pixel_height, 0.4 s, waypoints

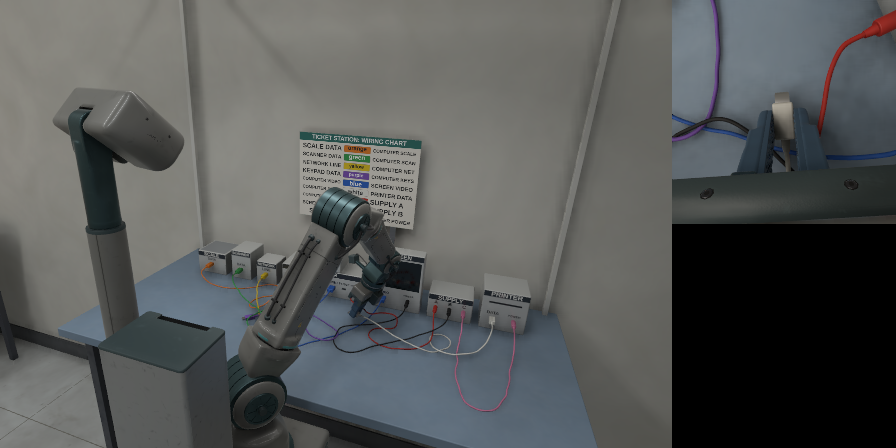R 80 658 1075, -30 92 25, 64 0 77, 16. Base. Camera 701, 1 33 94, 100 -3 0

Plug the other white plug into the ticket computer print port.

R348297073504551503484 B500500500
